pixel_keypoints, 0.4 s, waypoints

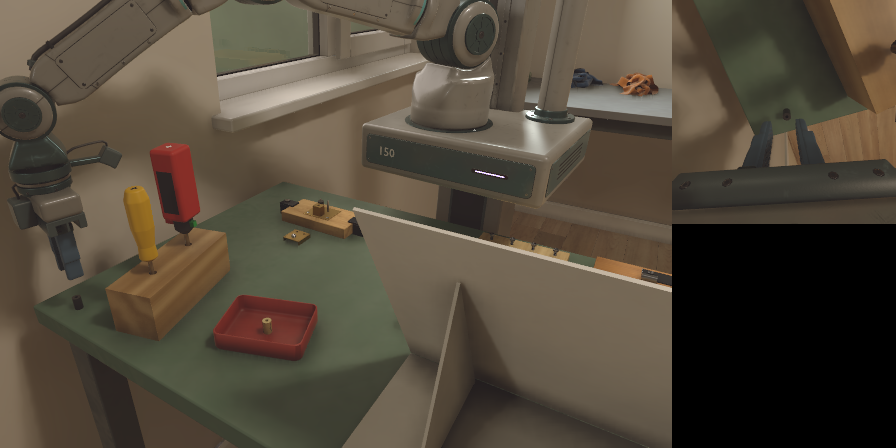R -381 59 686, 1 90 44, 70 31 -64, 26. Base. Camera 426, -1 -90 -45

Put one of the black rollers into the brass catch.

R214459509231563509243582510 B500500500
